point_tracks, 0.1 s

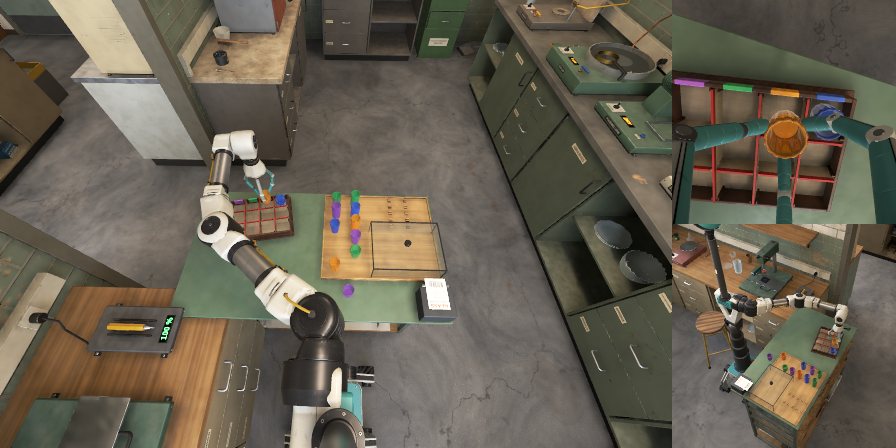R -318 -131 1190, 1 53 85, 97 21 -14, 38, tips 0 -24 198, 23 14 199, -22 13 199. Base. Head -88 58. Camera 1050, 0 -52 -85
0: (256.3, 174.8, 1.089)
1: (257.1, 192.1, 1.194)
2: (269.2, 194.6, 1.186)
3: (0.000, -0.024, 0.198)
4: (0.023, 0.014, 0.199)
5: (-0.022, 0.013, 0.199)
base: (0.000, 0.000, 0.000)
head: (-1.537, 1.013)

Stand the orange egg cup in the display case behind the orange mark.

0: (256.1, 175.4, 1.095)
1: (258.2, 192.7, 1.199)
2: (267.3, 194.5, 1.194)
3: (0.000, -0.010, 0.194)
4: (0.002, 0.001, 0.191)
5: (-0.002, 0.002, 0.192)
head: (-1.536, 1.013)
